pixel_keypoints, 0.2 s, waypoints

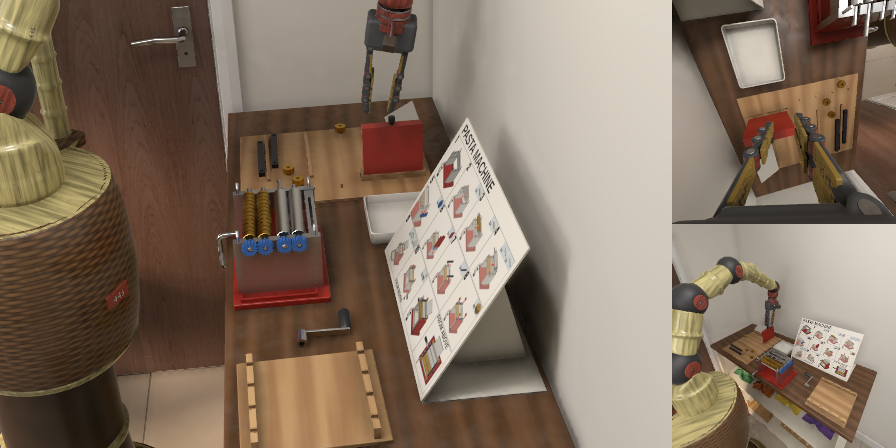R 86 -241 1938, -11 78 62, -99 -12 -2, 34. Base. Camera 1026, -5 -85 -52

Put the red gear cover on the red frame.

R552219523563303519536303519 B500500500
